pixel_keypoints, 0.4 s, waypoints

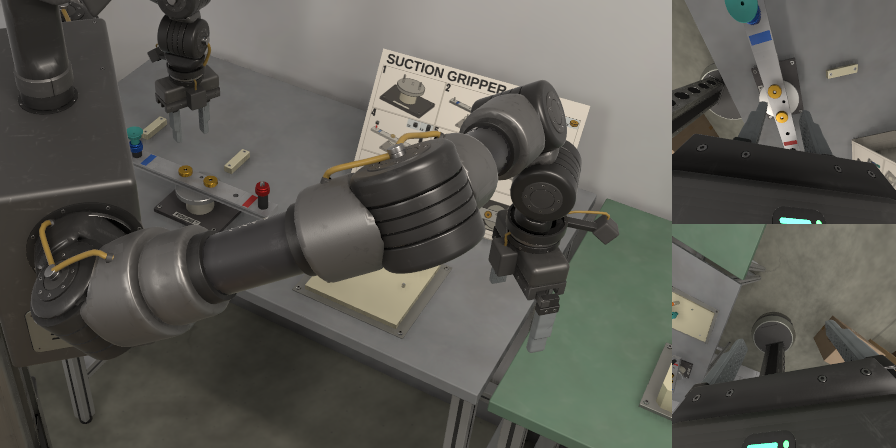R 227 104 1233, -3 74 67, 26 65 -71, 110. L -278 -179 1883, -4 75 66, 83 -35 44, 46. Base. Camera 1311, 3 -74 -67

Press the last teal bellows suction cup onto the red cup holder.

R694518499659570499700680499 L433318478448389479419405478 B500500500
